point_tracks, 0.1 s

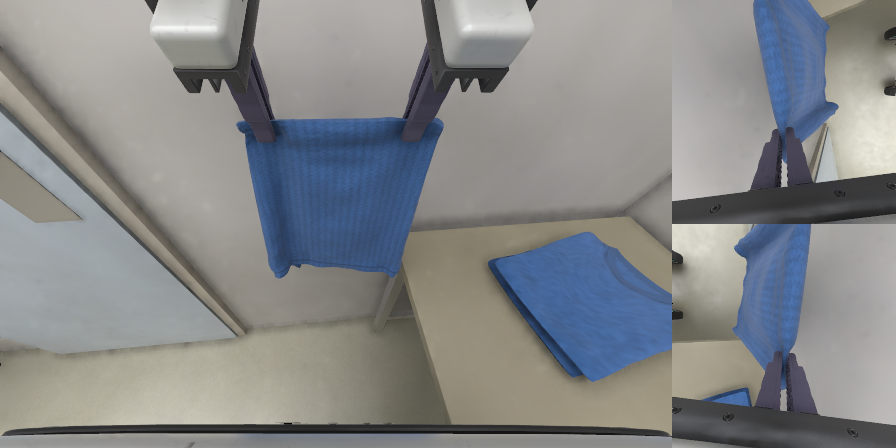R 101 -129 327, 0 31 95, 0 -95 31, 8. L -94 -128 327, 0 31 95, 0 95 -31, 7. Base. Head 0 50. Camera 1369, 0 -64 -77
0: (451.9, 31.5, 0.213)
1: (412.0, 134.9, 0.323)
2: (410.0, 117.5, 0.331)
10: (226.8, 32.3, 0.213)
11: (263.4, 135.4, 0.323)
12: (265.2, 118.3, 0.332)
base: (0.000, 0.000, 0.000)
head: (0.001, 0.874)

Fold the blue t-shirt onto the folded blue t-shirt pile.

0: (453.7, 31.9, 0.212)
1: (412.8, 134.3, 0.323)
2: (411.0, 118.9, 0.330)
10: (227.7, 31.0, 0.212)
11: (264.1, 134.0, 0.323)
12: (265.8, 118.2, 0.330)
base: (0.000, 0.000, -0.095)
